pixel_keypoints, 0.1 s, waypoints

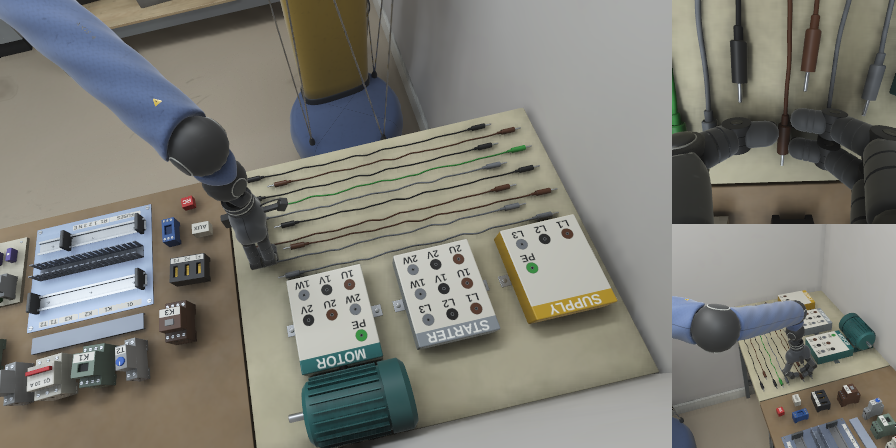R -161 51 910, 12 48 87, 21 84 -50, 9, tips 0 -17 157, 15 15 159, -15 15 159. Camera 846, -9 -39 -92

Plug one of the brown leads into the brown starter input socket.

R414489503429517505430538501t500498501i500502501m500502501
